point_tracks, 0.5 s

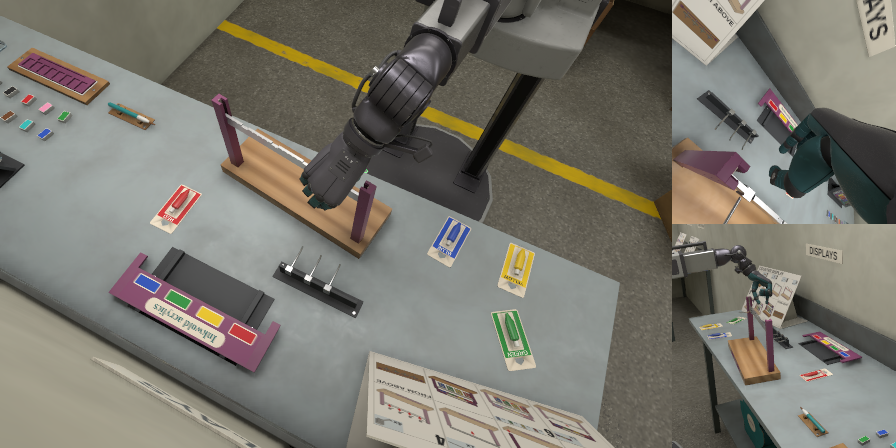R -18 -49 696, -28 16 95, -55 78 -29, 7, tips 15 28 122, 15 65 123, 6 36 86, -8 31 78, -18 32 70. Base. Camera 820, 5 -46 -89
0: (345.2, 176.4, 0.582)
1: (328.9, 189.2, 0.700)
2: (320.2, 201.0, 0.692)
3: (0.015, 0.028, 0.122)
4: (0.015, 0.065, 0.123)
5: (0.006, 0.036, 0.086)
6: (-0.008, 0.031, 0.078)
7: (-0.018, 0.032, 0.070)
base: (0.000, 0.000, 0.000)

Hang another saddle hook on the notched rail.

0: (351.1, 247.9, 0.634)
1: (327.4, 246.7, 0.748)
2: (320.9, 258.1, 0.740)
3: (0.015, 0.031, 0.121)
4: (0.016, 0.066, 0.122)
5: (0.006, 0.036, 0.087)
6: (-0.009, 0.032, 0.078)
7: (-0.017, 0.033, 0.071)
